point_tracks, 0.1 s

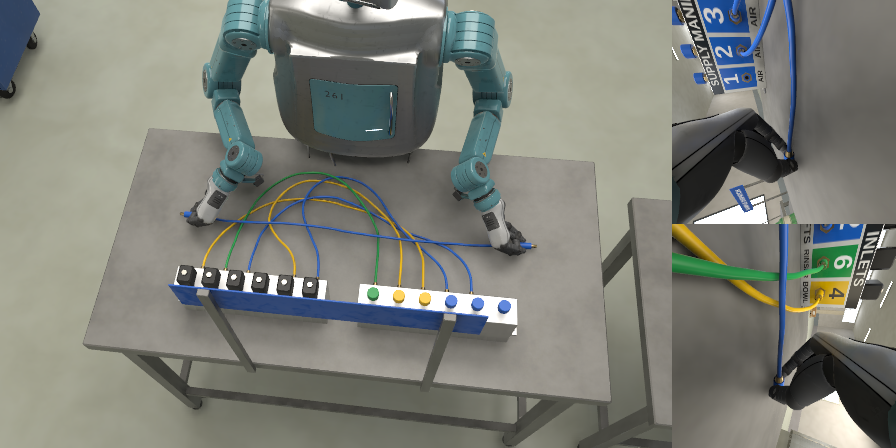R -364 -22 1621, -68 18 71, -23 87 -43, 3, tips 15 33 124, 16 58 125, 6 44 68. L 448 49 1546, 79 34 51, 9 -89 45, 1, tips 15 -36 124, 15 -61 125, 7 -44 67. Base. Camera 1427, -4 -46 -89
0: (217.4, 205.0, 1.535)
1: (193.1, 210.4, 1.626)
2: (190.1, 218.3, 1.616)
3: (0.015, 0.033, 0.124)
4: (0.016, 0.058, 0.125)
5: (0.006, 0.044, 0.068)
10: (486.6, 226.7, 1.485)
11: (519.8, 239.5, 1.550)
12: (520.2, 247.3, 1.541)
13: (0.015, -0.036, 0.124)
14: (0.015, -0.061, 0.125)
15: (0.007, -0.044, 0.067)
base: (0.000, 0.000, 0.000)

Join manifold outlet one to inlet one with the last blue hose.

0: (217.4, 205.1, 1.535)
1: (193.0, 211.1, 1.625)
2: (190.4, 217.9, 1.617)
3: (0.016, 0.044, 0.121)
4: (0.018, 0.047, 0.121)
5: (0.006, 0.044, 0.065)
10: (486.7, 226.8, 1.486)
11: (519.8, 239.7, 1.551)
12: (520.2, 247.2, 1.542)
13: (0.018, -0.061, 0.114)
14: (0.020, -0.035, 0.115)
15: (0.007, -0.043, 0.065)
